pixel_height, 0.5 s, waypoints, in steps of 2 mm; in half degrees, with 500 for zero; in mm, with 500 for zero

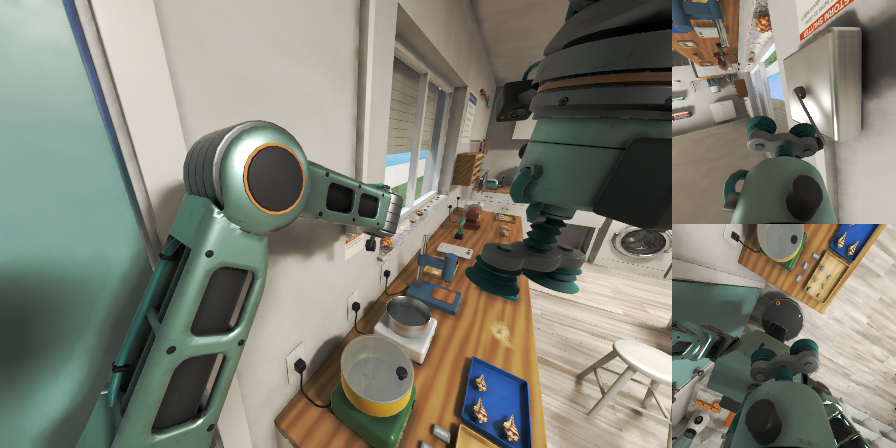R 133 94 138, -8 100 6, 99 7 14, 40. L 132 193 651, 21 17 96, -88 -41 26, 40. Camera 1627, 0 35 94, 100 0 0

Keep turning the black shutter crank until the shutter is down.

R519279767500500500500 L394187740501500500500
